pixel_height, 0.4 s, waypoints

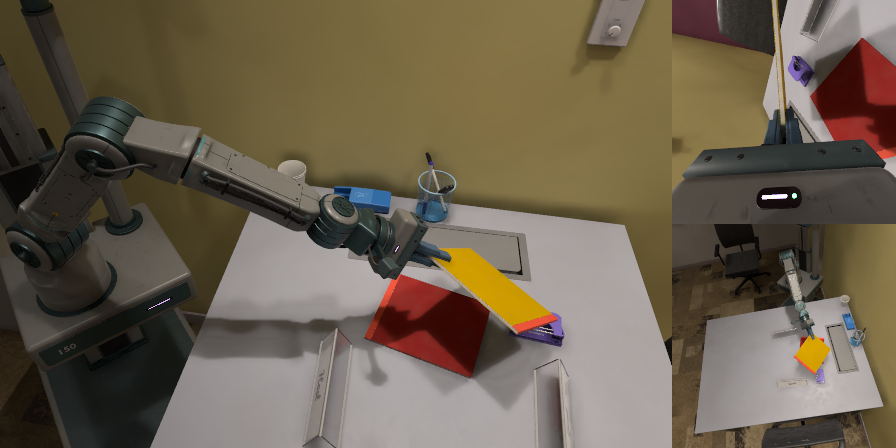R 187 679 603, 87 49 7, -45 84 -31, 5. Camera 861, 0 70 71, 100 0 0

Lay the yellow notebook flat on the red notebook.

R431251164501556493495
